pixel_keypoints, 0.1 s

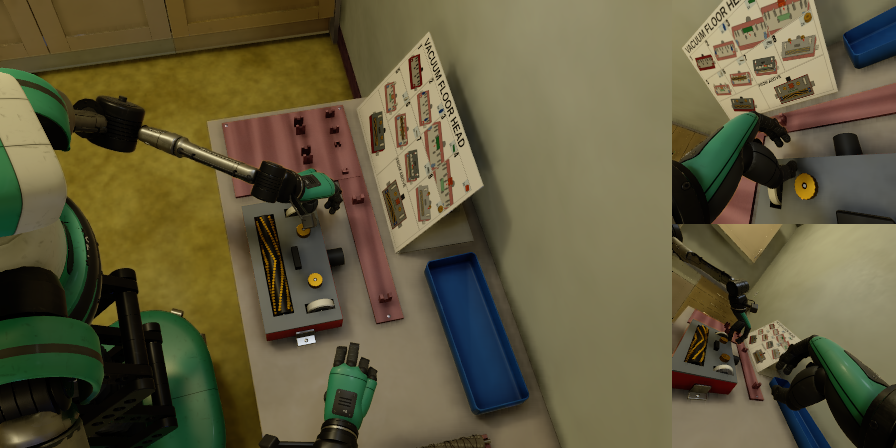R 17 244 1253, 11 -19 98, 19 -96 -21, 23, tips 15 28 125, 24 66 126, 6 66 125, -10 41 66, -21 39 60. L -34 -23 1536, -1 51 86, -80 52 -31, 31, tips 17 -27 123, 23 -73 126, 7 -73 125, -10 -40 66, -21 -39 59. Base. Camera 2171, 5 -47 -88

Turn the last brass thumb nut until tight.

R501751500506727501511689500t500500500m500500500r500500500l500500500 L488443496479500495498477498t499506501i500500500r500500500l500500500 B500500500
